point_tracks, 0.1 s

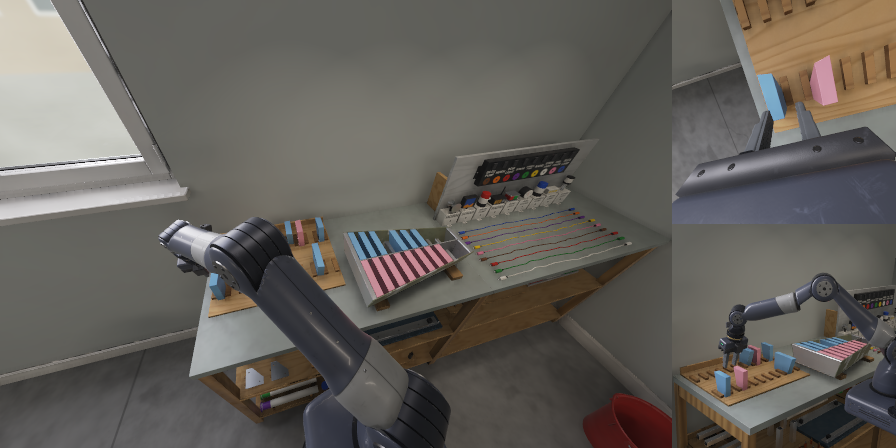R -408 158 748, -7 56 83, 96 -18 20, 35. Base. Camera 760, 0 -76 -65
0: (197.2, 254.5, 0.649)
1: (204.1, 272.3, 0.743)
2: (221.8, 268.6, 0.754)
base: (0.000, 0.000, 0.000)

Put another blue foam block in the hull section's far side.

0: (192.0, 257.8, 0.657)
1: (199.4, 275.2, 0.750)
2: (217.0, 271.5, 0.761)
